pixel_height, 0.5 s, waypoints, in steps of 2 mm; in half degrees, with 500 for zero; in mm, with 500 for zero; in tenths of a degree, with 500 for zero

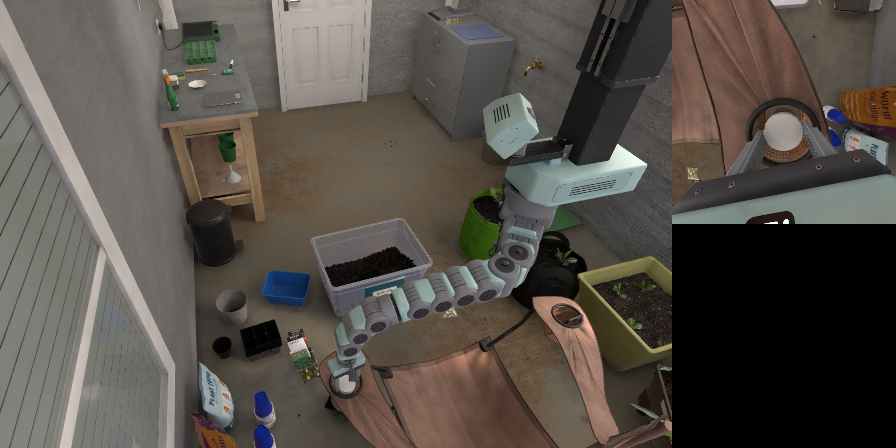R 31 1362 727, 0 100 0, -90 0 -44, 60. Base. Camera 2032, 0 66 75, 100 0 0

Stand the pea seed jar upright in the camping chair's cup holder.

R345383328500500500490 B500500500
